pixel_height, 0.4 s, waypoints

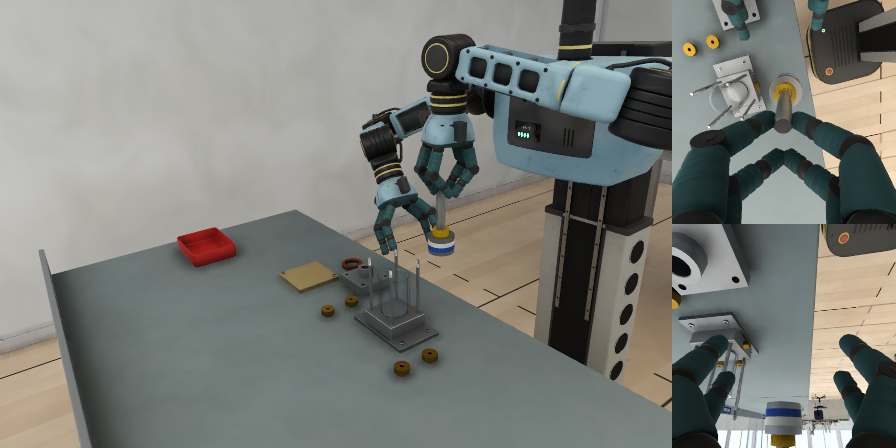R 130 425 954, 24 82 -52, 91 0 43, 93, tips 19 -55 131, 19 55 131, -19 55 131, -19 -54 131. L 177 279 840, 0 100 0, 95 0 30, 10, tips 18 12 131, 19 -14 131, -19 -5 128, -19 6 128. Base. Camera 530, -2 37 93, 100 6 0

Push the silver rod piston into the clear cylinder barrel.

R410239105500500500501t500500500i500500501m500500500r500500500 L411175290501500500490t500484493i500523488m500513493r500487493 B500500500
